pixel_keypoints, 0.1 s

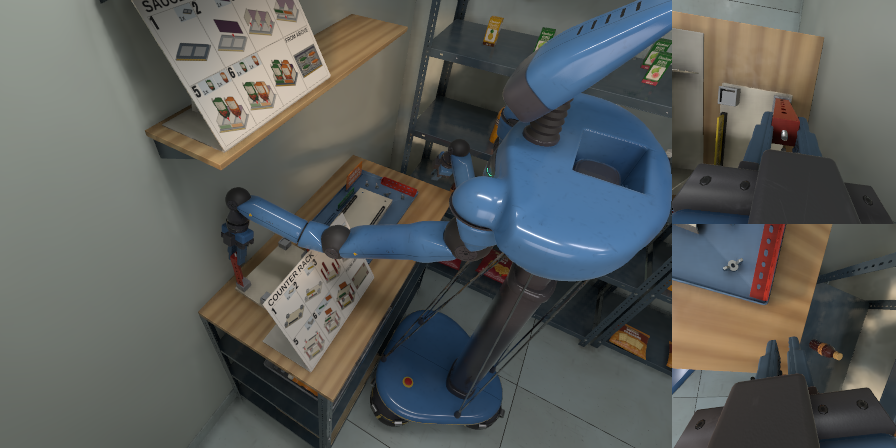R 427 -209 1625, -15 32 93, 9 -94 34, 13. L -325 111 1241, -16 82 55, -83 -42 37, 28. Base. Camera 1984, 2 -69 -73

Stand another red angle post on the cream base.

R609406500 L401507503399548498403553507 B500500500
